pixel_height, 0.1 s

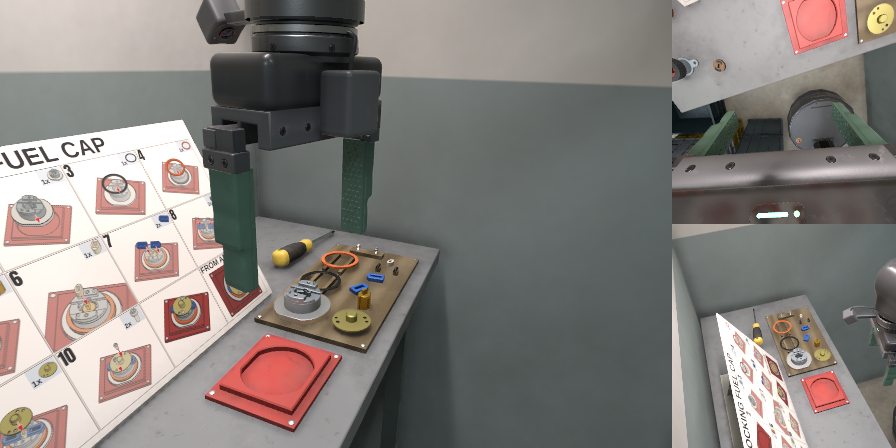R -18 117 278, 0 100 0, 59 0 80, 110. Base. Camera 344, 1 35 94, 100 -2 0

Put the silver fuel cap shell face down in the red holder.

R304238226500500500500 B555500499
